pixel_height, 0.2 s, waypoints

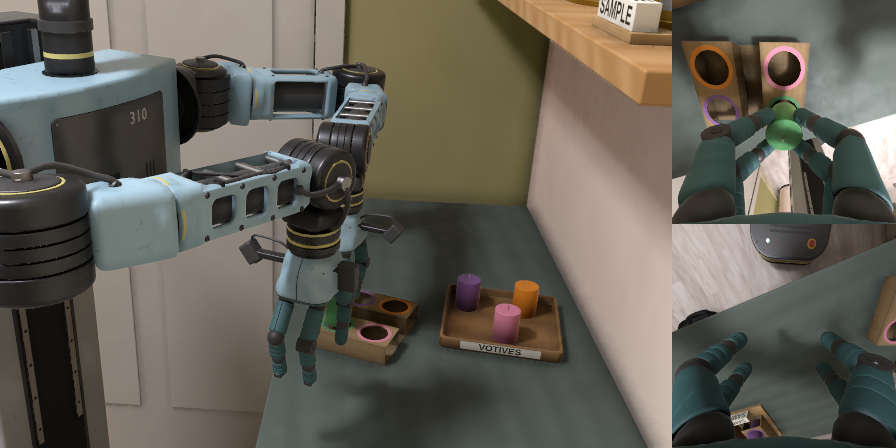R -13 477 749, 1 100 2, 40 -2 92, 74, tips 19 -45 131, 19 45 131, -19 44 131, -19 -44 131. L 19 511 956, 0 100 0, -41 0 -91, 18, tips 19 17 130, 19 -17 130, -19 -16 130, -19 17 130. Base. Camera 593, 1 39 92, 100 -3 0

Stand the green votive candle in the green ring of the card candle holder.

R311348117500499500501t500501500i500501500m500500500r500500500 L337309054500501500485t500496499i500506498m500505498r500495499 B500500500
